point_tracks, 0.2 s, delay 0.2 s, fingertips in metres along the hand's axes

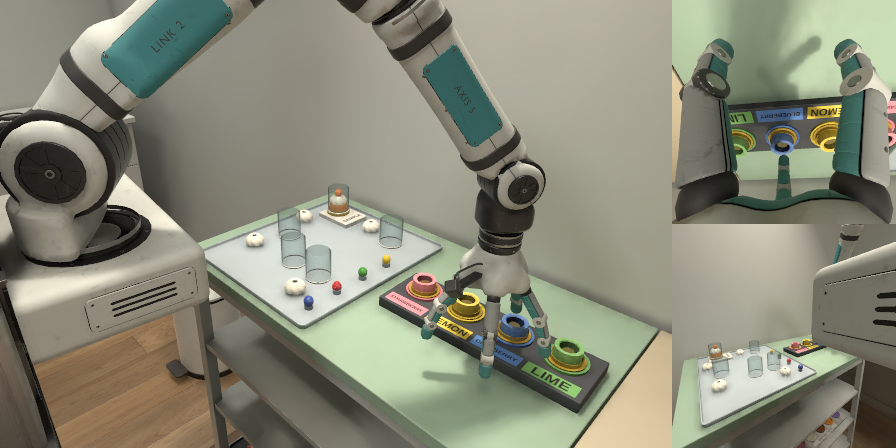R 231 163 789, 0 89 46, 24 -44 86, 158, tips 0 -90 147, 86 -28 146, 52 72 147, -53 73 147, -86 -28 146. Base. Camera 581, 0 -89 -45
0: (494.7, 261.9, 0.734)
1: (484.5, 367.0, 0.712)
2: (482.4, 295.1, 0.866)
3 thumb: (0.000, -0.090, 0.147)
4 index: (0.086, -0.028, 0.146)
5 middle: (0.052, 0.072, 0.147)
6 ring: (-0.053, 0.073, 0.147)
7 little: (-0.086, -0.028, 0.146)
base: (0.000, 0.000, 0.000)

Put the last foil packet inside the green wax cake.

0: (494.1, 270.3, 0.737)
1: (483.3, 375.2, 0.714)
2: (482.3, 302.5, 0.868)
3 thumb: (0.000, -0.090, 0.146)
5 middle: (0.052, 0.073, 0.146)
6 ring: (-0.053, 0.073, 0.146)
